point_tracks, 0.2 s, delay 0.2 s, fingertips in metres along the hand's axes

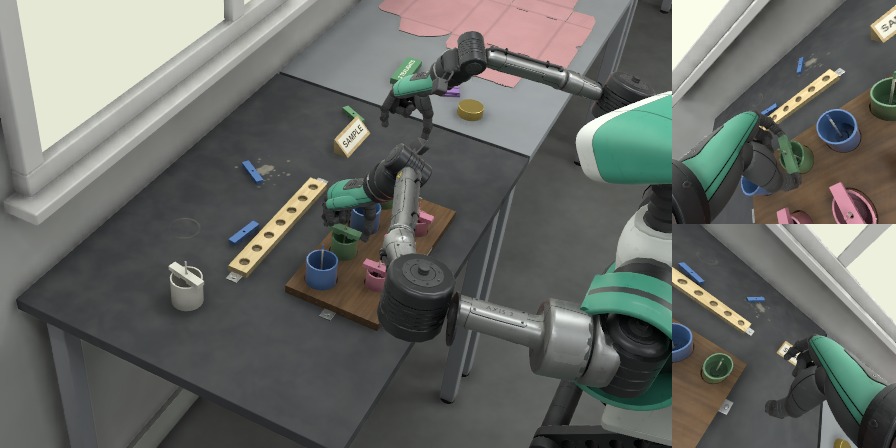R 138 -192 1870, -7 77 64, -89 -34 31, 48, tips 15 4 125, 15 90 126, 6 44 74, -10 40 66, -22 39 59. L 19 7 1723, -8 75 65, 88 36 -31, 41, tips 15 -9 125, 15 -85 126, 7 -45 66, -10 -42 58, -22 -41 53. Base. Camera 1191, 7 -76 -65
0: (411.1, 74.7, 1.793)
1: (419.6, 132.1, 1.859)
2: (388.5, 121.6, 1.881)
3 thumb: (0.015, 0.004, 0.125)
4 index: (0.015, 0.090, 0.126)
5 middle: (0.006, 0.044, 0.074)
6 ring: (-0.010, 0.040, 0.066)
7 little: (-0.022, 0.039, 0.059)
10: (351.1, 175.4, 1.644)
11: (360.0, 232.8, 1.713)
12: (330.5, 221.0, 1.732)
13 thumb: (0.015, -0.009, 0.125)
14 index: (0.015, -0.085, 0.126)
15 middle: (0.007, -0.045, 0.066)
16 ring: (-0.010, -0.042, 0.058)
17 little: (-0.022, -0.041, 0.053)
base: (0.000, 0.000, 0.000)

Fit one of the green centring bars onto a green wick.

0: (411.2, 74.7, 1.793)
1: (419.7, 132.1, 1.859)
2: (388.6, 121.5, 1.881)
7 little: (-0.022, 0.040, 0.058)
10: (350.5, 179.0, 1.649)
11: (355.7, 234.5, 1.721)
12: (333.6, 225.5, 1.735)
13 thumb: (0.015, -0.015, 0.125)
14 index: (0.015, -0.080, 0.126)
